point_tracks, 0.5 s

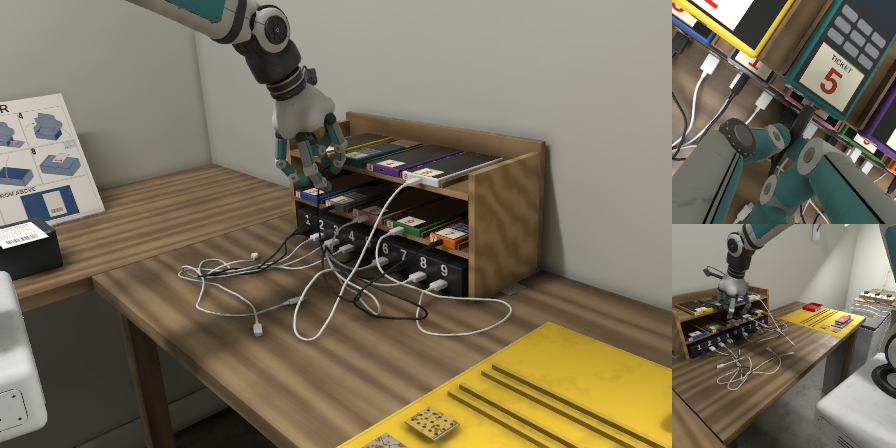R -11 -98 1098, 40 73 56, 41 41 -82, 27, tips 0 -6 145, -20 7 93, 4 8 146, -29 39 146, -46 -15 147. Base. Camera 459, -7 -94 -34
0: (297.5, 105.0, 1.030)
1: (323.1, 159.8, 1.117)
2: (334.3, 169.2, 1.078)
3: (0.000, -0.006, 0.145)
4: (-0.020, 0.007, 0.093)
5: (0.004, 0.008, 0.146)
6: (-0.029, 0.039, 0.146)
7: (-0.046, -0.015, 0.147)
base: (0.000, 0.000, 0.000)

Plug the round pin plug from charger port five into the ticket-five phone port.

0: (299.4, 103.8, 1.032)
1: (326.3, 160.2, 1.112)
2: (334.0, 166.3, 1.087)
3: (0.000, 0.003, 0.139)
5: (-0.001, -0.004, 0.139)
6: (-0.029, 0.040, 0.146)
7: (-0.047, -0.015, 0.147)
